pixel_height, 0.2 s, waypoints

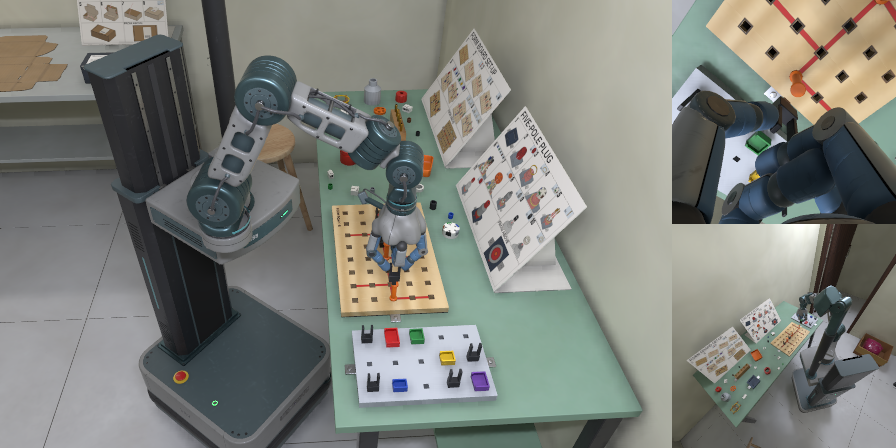R 134 891 876, 0 100 -1, 100 0 6, 21, tips 0 -19 157, -15 0 129, 0 20 158, 23 0 97. Base. Camera 1042, 0 66 75, 100 -1 0

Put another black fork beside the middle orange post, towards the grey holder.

R392246140501500500485t500503499i498500498m500495498r501500502 B500500500
